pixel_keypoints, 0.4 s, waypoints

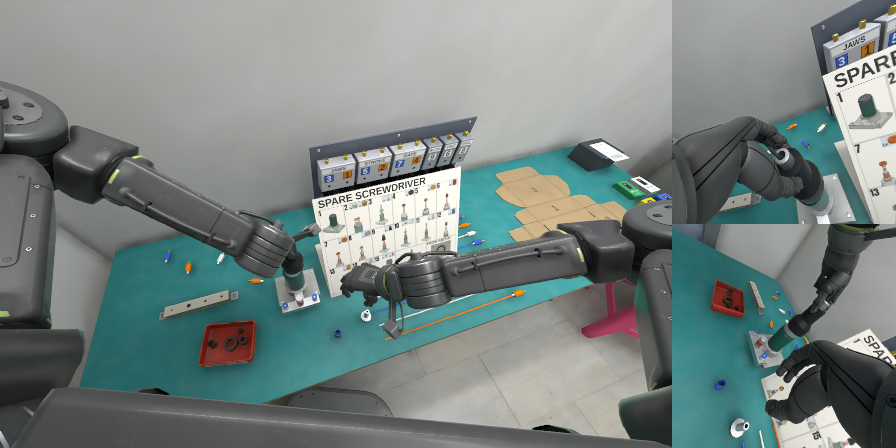R 49 162 553, 0 61 79, -83 -44 35, 31, tips 13 18 105, 20 61 105, 5 61 105, -8 34 56, -18 33 50. L -112 55 571, 22 50 84, 56 64 -53, 31, tips 13 -17 104, 20 -60 105, 5 -60 105, -8 -35 48, -18 -34 44. Base. Head 4 52. Camera 701, 0 -61 -79

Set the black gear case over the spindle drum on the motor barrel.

R525570498529616501512599497t500500500i500500500m500500500l500500500 L425495498453543507446527492t501485497i499508498m500507498r500500500l500500500 B500500500 E500500
